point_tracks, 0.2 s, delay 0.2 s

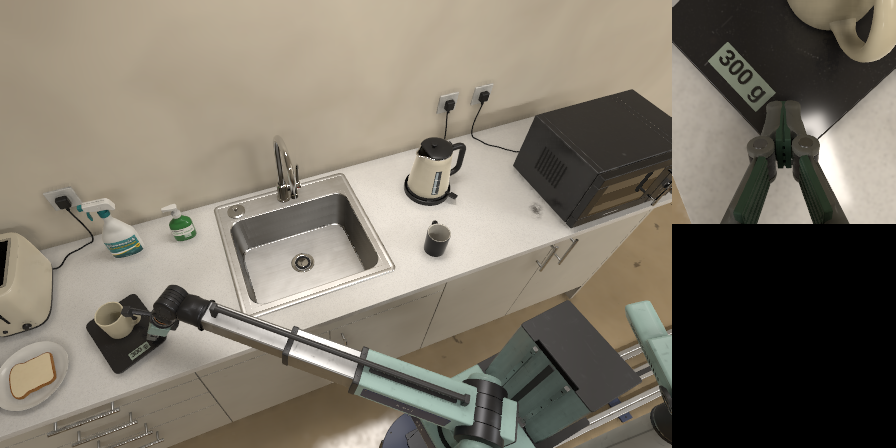R -548 332 1267, -51 55 66, -5 -78 62, 0. Base. Camera 1246, 0 -62 -79
0: (161.1, 317.9, 1.187)
1: (150.7, 337.4, 1.260)
2: (152.2, 331.1, 1.273)
base: (0.000, 0.000, 0.000)

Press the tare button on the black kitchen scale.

0: (162.4, 320.0, 1.198)
1: (152.0, 339.2, 1.271)
2: (153.5, 332.9, 1.283)
